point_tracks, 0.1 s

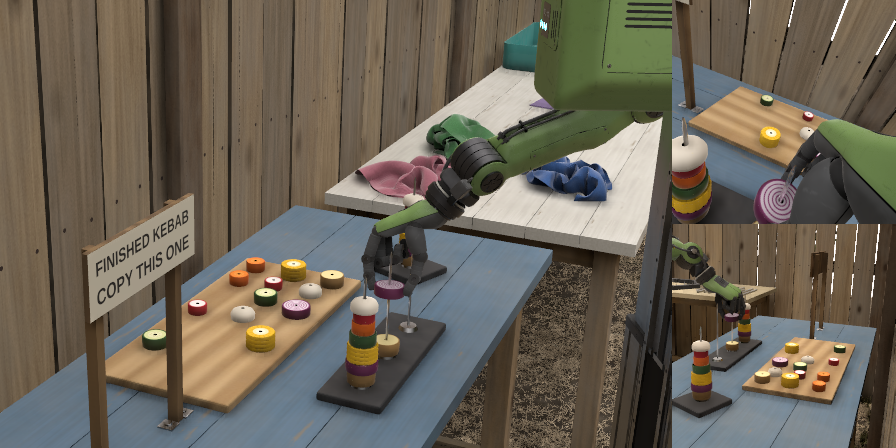R 81 91 1689, -15 99 6, -93 -16 33, 25, tips 15 19 124, 15 73 125, 7 45 63, -11 43 56. Base. Camera 802, 3 -94 -35
0: (400.7, 204.7, 1.682)
1: (403.2, 285.9, 1.682)
2: (374.6, 280.7, 1.697)
3: (0.015, 0.019, 0.124)
4: (0.015, 0.073, 0.125)
5: (0.007, 0.045, 0.063)
6: (-0.011, 0.043, 0.056)
base: (0.000, 0.000, 0.000)

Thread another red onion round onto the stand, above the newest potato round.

0: (400.3, 231.8, 1.701)
1: (396.3, 311.4, 1.700)
2: (377.7, 307.5, 1.711)
3: (0.016, 0.028, 0.123)
4: (0.016, 0.065, 0.124)
